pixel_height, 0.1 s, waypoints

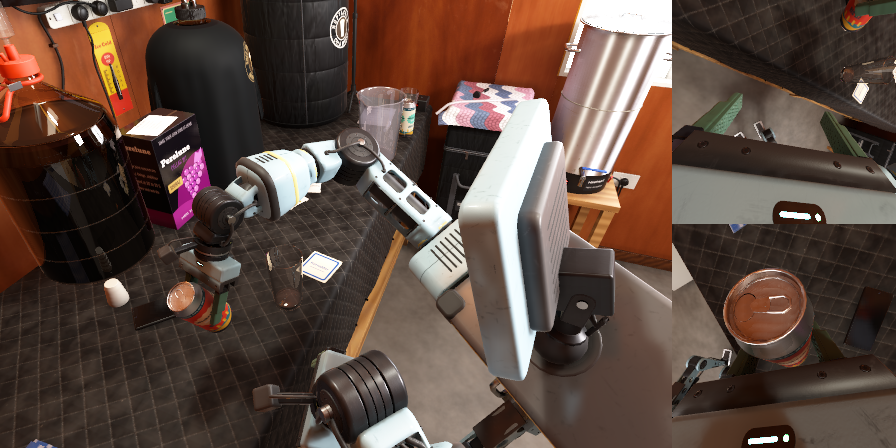R -260 626 545, -24 93 -28, -82 -4 58, 65. L -39 572 315, -31 86 41, 22 -36 91, 110. Camera 789, 0 61 79, 100 0 0

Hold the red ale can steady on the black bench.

R209343153471501517494 L309406217500500500500
